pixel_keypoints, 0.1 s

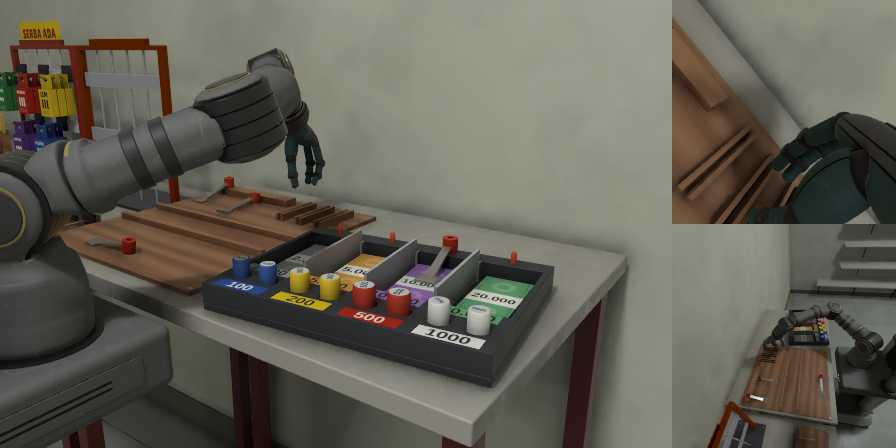R -60 -81 1118, -1 97 23, 54 -19 82, 34, tips 13 16 105, 18 62 106, 4 62 105. Base. Camera 324, -1 -96 -29

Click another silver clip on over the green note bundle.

R445333549437430551453425545t500500500i500500500m499500500 B500500500
